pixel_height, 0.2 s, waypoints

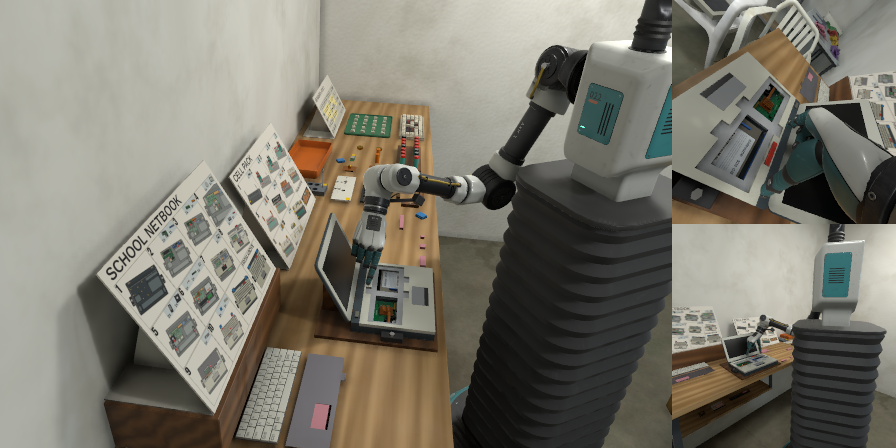R 112 738 1067, -10 99 1, -13 0 -99, 68, tips 16 -10 124, 15 103 125, 6 43 74, -10 40 66, -22 39 59. Base. Camera 810, 2 50 87, 100 -3 0

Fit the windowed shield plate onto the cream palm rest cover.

R369266073500500500503t499498499i500502499m500500500r500500499l500500500
